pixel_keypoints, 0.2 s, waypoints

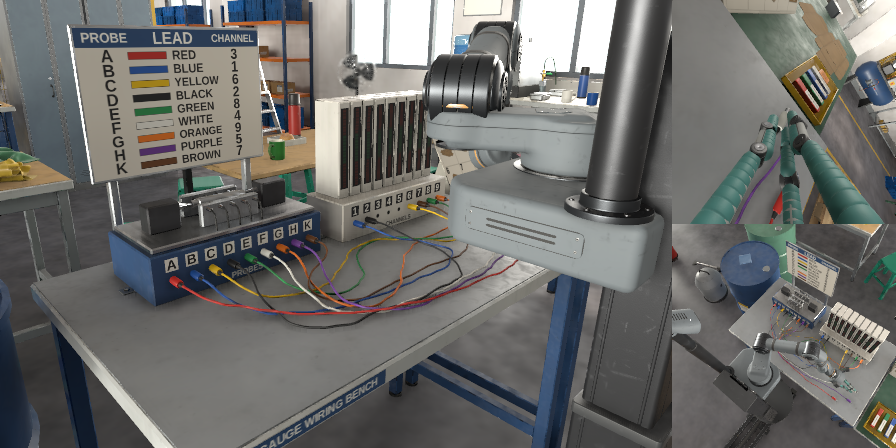R 489 -60 1393, 50 34 79, 36 -92 17, 18. Base. Camera 480, 0 -94 -33

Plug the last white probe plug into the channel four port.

R662432492667464500668452498
